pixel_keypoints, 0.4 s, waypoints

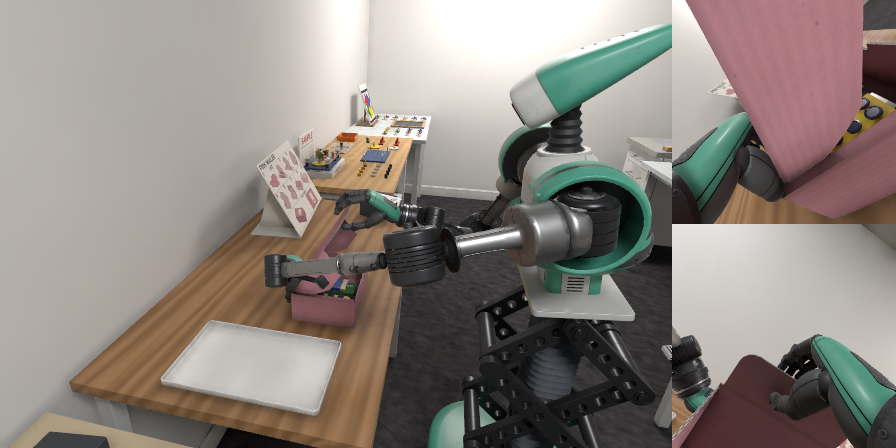R 18 -14 1022, -90 37 22, -43 -84 -34, 30, tips 15 24 124, 21 69 125, 4 70 125, -13 70 122, -27 72 109. L -114 168 1110, -10 69 71, -21 69 -70, 57, tips 15 -11 125, 21 -83 125, 4 -83 125, -12 -84 121, -27 -86 109. Base. Camera 1437, 1 -92 -40

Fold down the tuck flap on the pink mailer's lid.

R551462500510500498503480502t500507500i500492500m500493500r500491500l500492500 L458550500453612498462574503t500500499i500500500m500500500r500500500l500499500 B500500500
